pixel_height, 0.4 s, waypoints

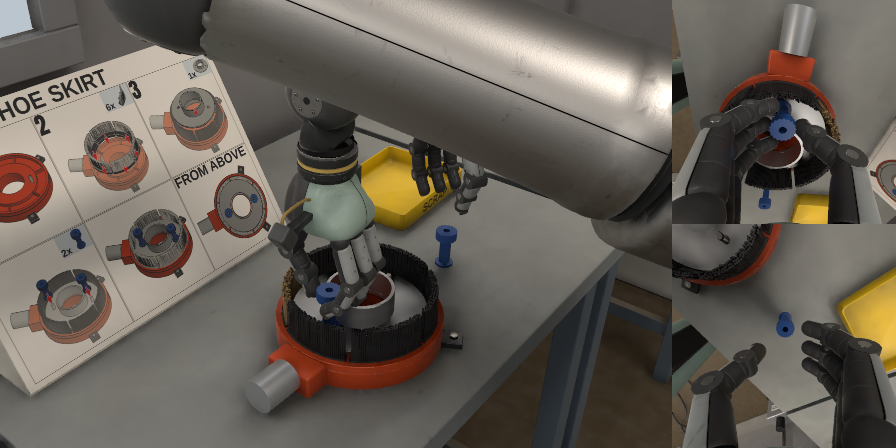R 147 479 859, 1 100 0, -38 0 92, 38, tips 0 -29 145, 23 27 146, 0 27 147, -23 27 147. L -7 501 676, 0 100 1, -83 0 56, 23, tips 0 20 145, 23 -14 145, 0 -21 147, -23 -13 145. Base. Camera 593, 0 53 85, 100 0 0

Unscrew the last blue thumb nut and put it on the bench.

R450189114500500500501t500500500i500500500m500500500r500500500 L328290092500401499485t500491497i500500500m500509497r500500500 B500500500
